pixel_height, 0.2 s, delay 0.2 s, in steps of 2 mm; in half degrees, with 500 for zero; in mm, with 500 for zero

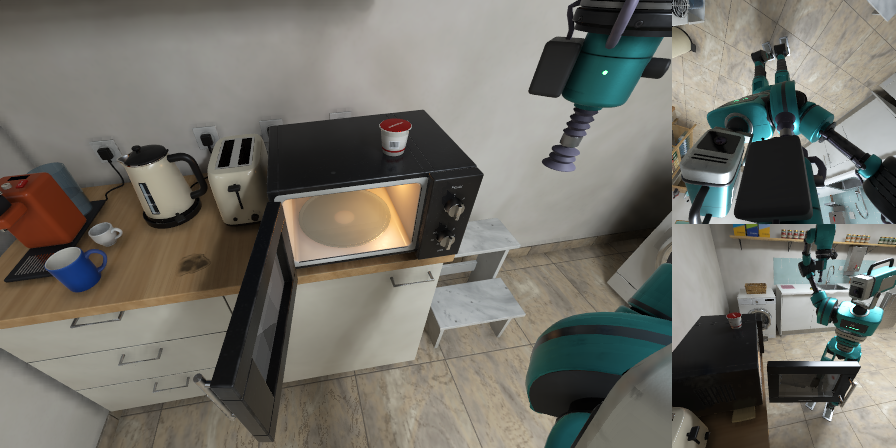R 183 145 224, -4 100 -6, 62 7 78, 40. Camera 1492, -3 67 74, 100 5 0

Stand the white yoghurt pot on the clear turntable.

R485145661467522532500
